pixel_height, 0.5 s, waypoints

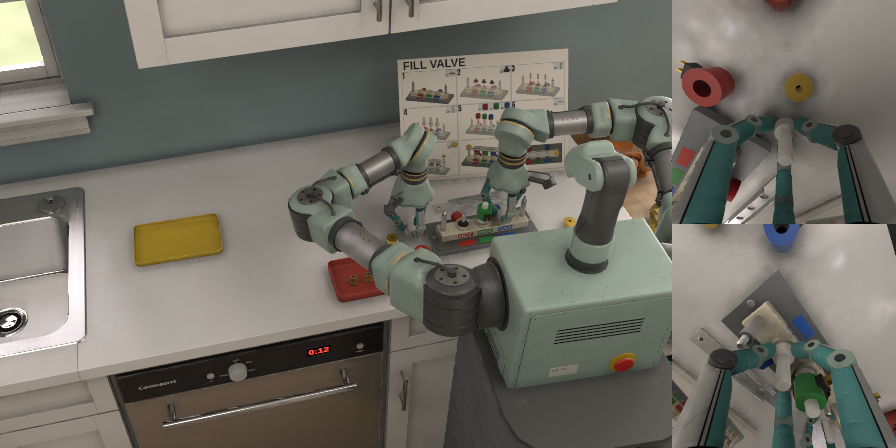R 360 1254 1355, 0 100 0, -81 0 -59, 20, tips 0 -18 146, 16 9 146, -15 8 146. L 151 1292 1351, 0 100 -1, -99 0 16, 27, tips 0 21 147, 19 -11 147, -19 -11 146. Base. Camera 1312, -1 69 73, 100 2 0

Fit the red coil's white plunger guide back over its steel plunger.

R502207069499500500516t500491500i508505500m491505500 L410223028500500500479t500494499i492504498m506504498 B500500500
